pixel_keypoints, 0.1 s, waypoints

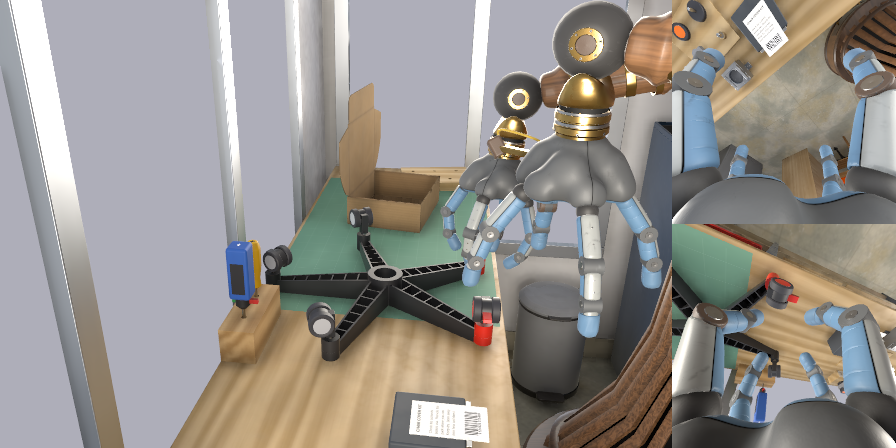R 269 48 1150, -13 93 33, -56 21 -80, 83, tips 0 -51 179, 52 0 179, -1 51 179, -51 0 179. L 280 64 781, 2 92 39, 5 -39 92, 195, tips 0 110 179, 110 0 179, 0 -110 179, -110 0 179. Base. Camera 1491, -2 -92 -39

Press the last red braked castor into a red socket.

R654428487650512491628533486t500500500i501500500m500501500r499500500 L734439500701522500749642500 B500499500
